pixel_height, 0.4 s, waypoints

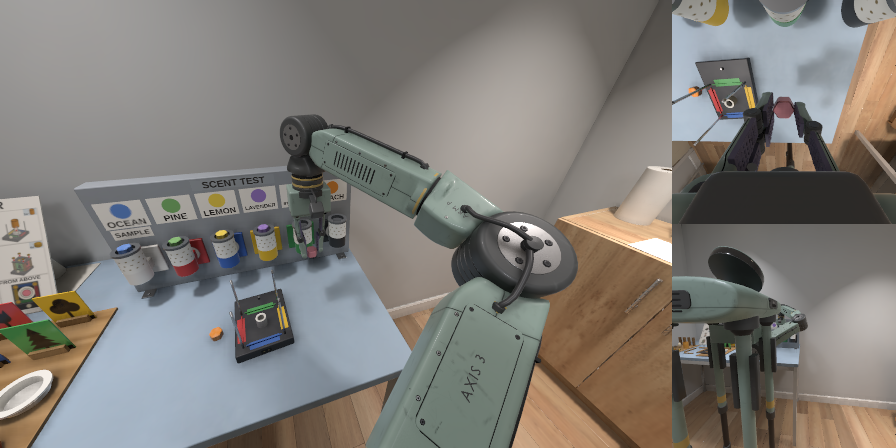R -59 313 434, -1 100 -2, 95 1 30, 26. Base. Camera 500, 0 51 86, 100 0 0

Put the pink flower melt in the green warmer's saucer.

R302213222502501499499 B500500500
